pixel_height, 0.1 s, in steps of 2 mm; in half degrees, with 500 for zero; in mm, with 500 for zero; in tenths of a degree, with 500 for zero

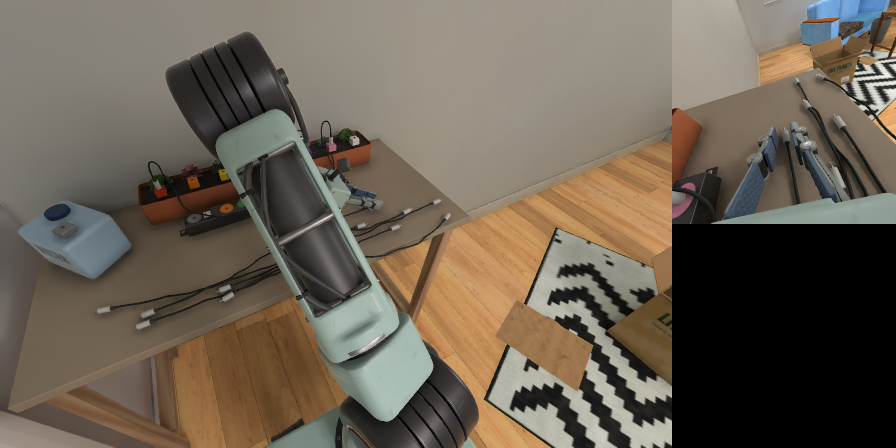R 98 535 617, 77 53 36, 41 1 -91, 24. Base. Camera 1347, 0 71 70, 100 0 0

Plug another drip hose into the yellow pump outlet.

R371202401500499500500 B500500500
